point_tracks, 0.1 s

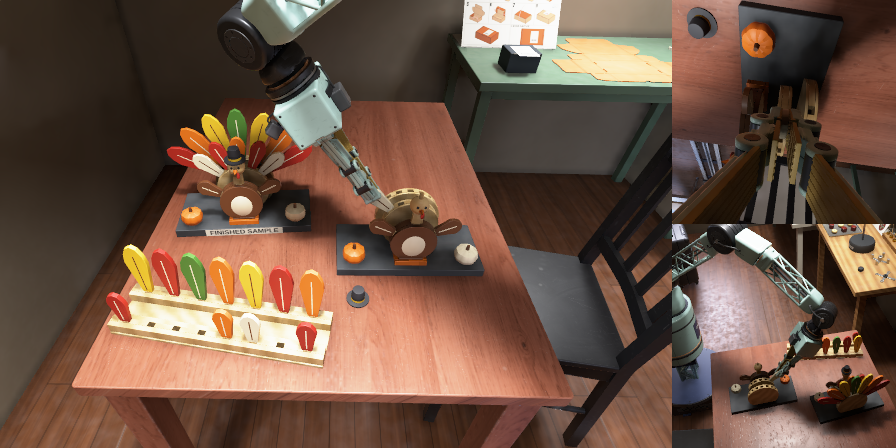R 62 -66 774, 52 64 56, -1 -66 76, 6. Base. Camera 616, 2 -76 -65
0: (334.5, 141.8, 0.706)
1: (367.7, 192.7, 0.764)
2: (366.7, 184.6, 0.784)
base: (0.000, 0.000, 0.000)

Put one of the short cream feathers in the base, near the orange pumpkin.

0: (334.6, 142.5, 0.709)
1: (368.3, 196.1, 0.759)
2: (366.8, 182.8, 0.792)
